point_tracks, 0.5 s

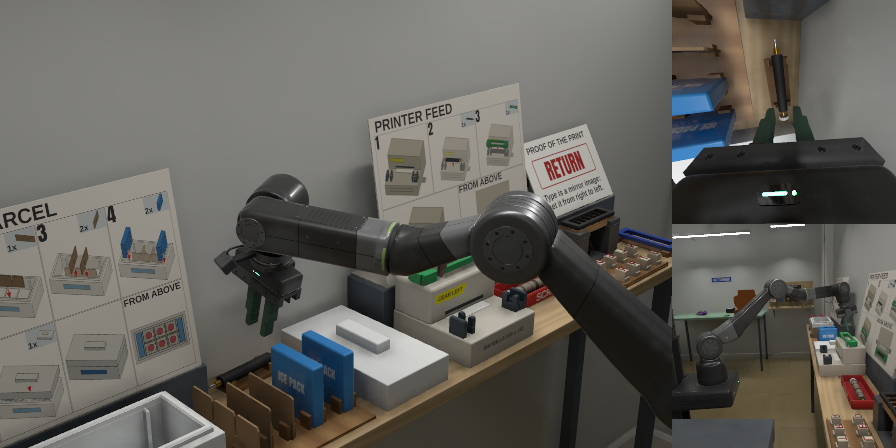R -123 159 1495, -17 84 51, -71 -46 53, 25. Camera 780, -1 -94 -35
0: (268.4, 260.2, 1.433)
1: (267.9, 328.6, 1.483)
2: (249.4, 314.2, 1.506)

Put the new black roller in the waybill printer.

0: (255.0, 278.6, 1.438)
1: (254.2, 346.2, 1.488)
2: (235.9, 331.4, 1.511)
